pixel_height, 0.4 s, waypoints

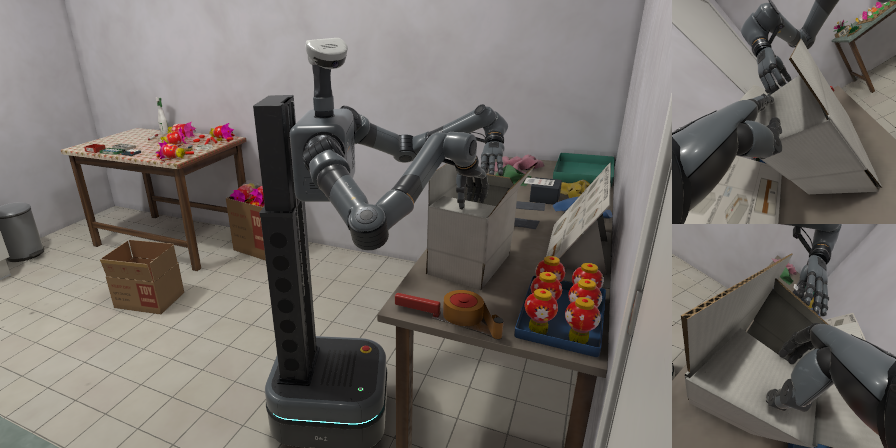R 368 562 1403, -1 100 -1, 61 1 79, 55, tips 18 12 123, 27 83 125, 6 83 125, -16 81 121. L 487 574 1617, -8 95 -31, 26 33 91, 50, tips 28 -82 94, 33 -143 96, 6 -153 102, -22 -144 97. Base. Camera 820, -2 40 91, 100 5 0

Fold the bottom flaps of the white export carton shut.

R466201255500500500488t500511499i500500501m500498499r500499500 L483180242501495500499t500500499i500500501m500498498r500501500 B500500499
